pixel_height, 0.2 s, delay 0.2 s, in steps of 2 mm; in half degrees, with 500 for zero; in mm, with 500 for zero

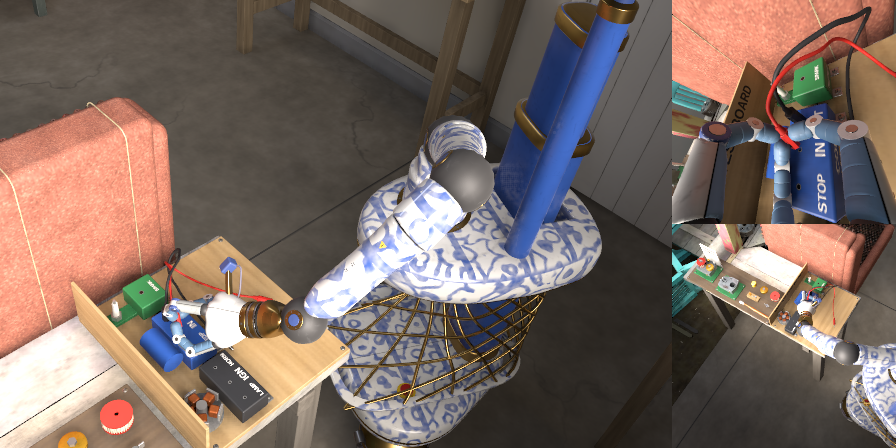R -170 997 758, -87 42 25, 47 87 17, 10, tips 0 -13 131, 14 6 131, -10 3 132. Camera 1787, 8 70 71, 99 -11 0

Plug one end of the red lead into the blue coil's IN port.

R175325391502497469490t501509494i483492486m513501491
